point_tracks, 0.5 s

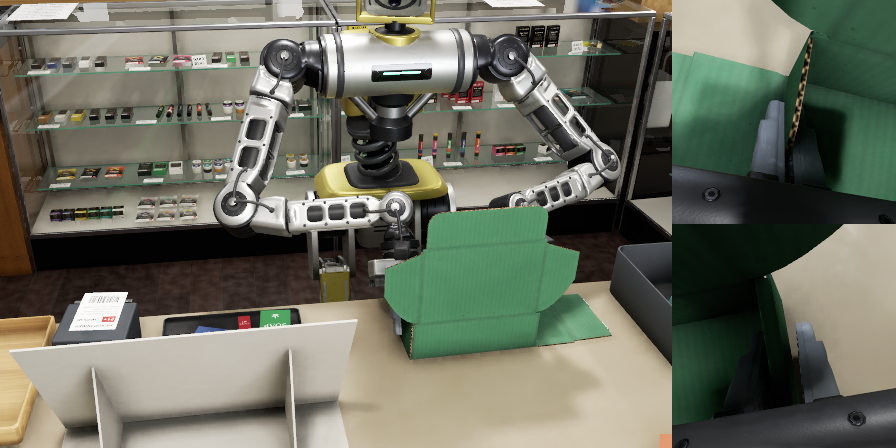R 122 181 1311, 7 99 -9, -98 5 -19, 20. L 345 180 1355, 12 98 -17, -98 9 -17, 2. Base. Camera 818, 0 -88 -47
0: (399.9, 257.9, 1.322)
1: (415.9, 325.4, 1.315)
2: (393.9, 327.1, 1.308)
10: (515.6, 256.8, 1.375)
11: (520.1, 322.9, 1.353)
12: (531.7, 321.6, 1.357)
base: (0.000, 0.000, 0.000)

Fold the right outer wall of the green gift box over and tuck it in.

0: (400.9, 272.8, 1.337)
1: (411.6, 340.7, 1.329)
2: (390.2, 340.8, 1.319)
10: (515.4, 259.3, 1.379)
11: (521.1, 325.2, 1.356)
12: (531.4, 323.9, 1.359)
